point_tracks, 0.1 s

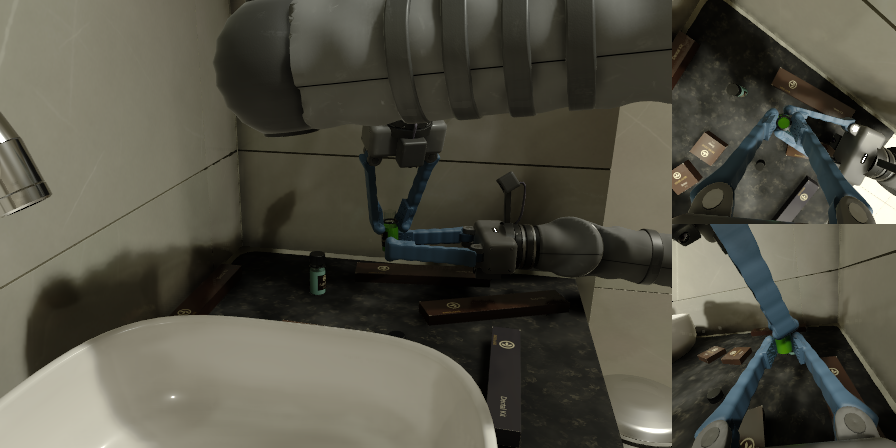R 84 29 917, -100 -2 5, 5 -33 94, 22. L 76 -6 906, -7 79 61, 97 -8 21, 19. Camera 413, 0 -94 -33
0: (478.9, 245.0, 0.912)
1: (394.4, 249.0, 0.897)
2: (393.2, 238.4, 0.937)
10: (400.5, 145.2, 0.833)
11: (402.5, 217.9, 0.910)
12: (376.0, 220.1, 0.902)

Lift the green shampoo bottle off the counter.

0: (478.9, 244.9, 0.912)
1: (394.1, 246.0, 0.908)
2: (393.5, 241.1, 0.927)
10: (400.5, 145.1, 0.833)
11: (410.9, 217.2, 0.913)
12: (367.3, 220.8, 0.899)
